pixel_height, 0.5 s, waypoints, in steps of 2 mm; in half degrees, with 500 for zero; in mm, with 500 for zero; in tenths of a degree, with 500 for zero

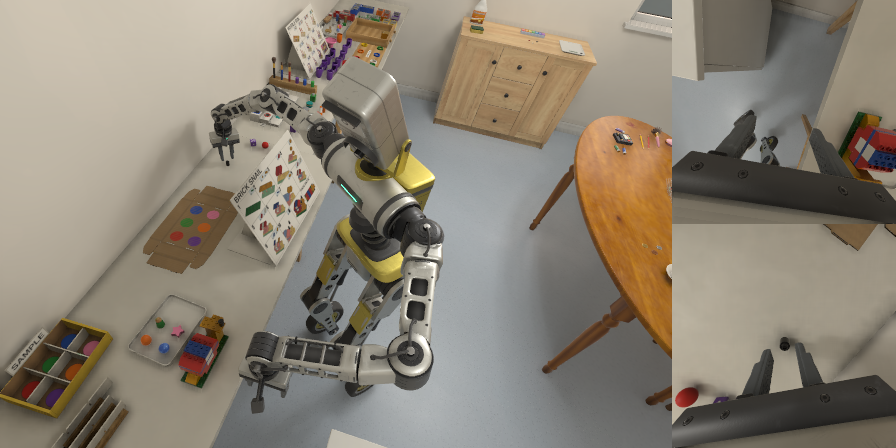R -363 1065 1315, 0 100 0, -89 0 -45, 31. L -71 965 330, 0 100 0, -96 0 29, 75. Base. Camera 1892, 7 74 67, 100 -10 0

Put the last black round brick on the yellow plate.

R226161400 L266385464 B500500500
